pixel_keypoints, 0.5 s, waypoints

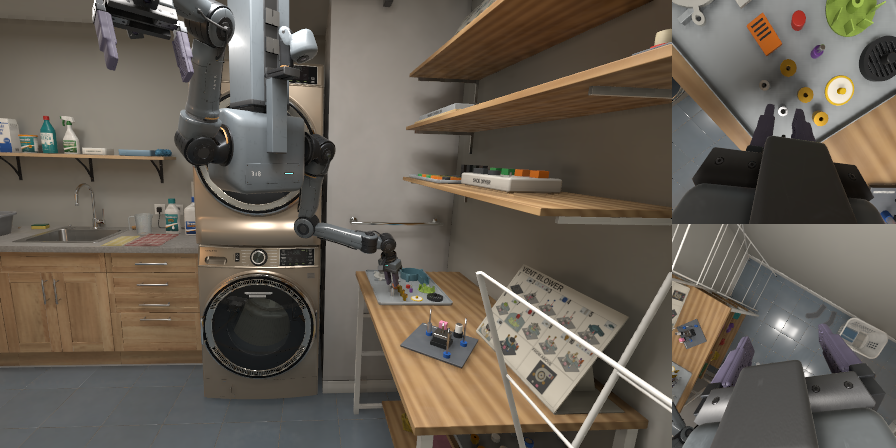R -281 -243 526, 27 95 -13, -72 11 -68, 94. L 258 265 1575, 19 89 42, 74 15 -65, 28. Base. Camera 1515, 3 -98 -19

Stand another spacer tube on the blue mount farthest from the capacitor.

R301160500 L552566505560600505551596505 B500500500
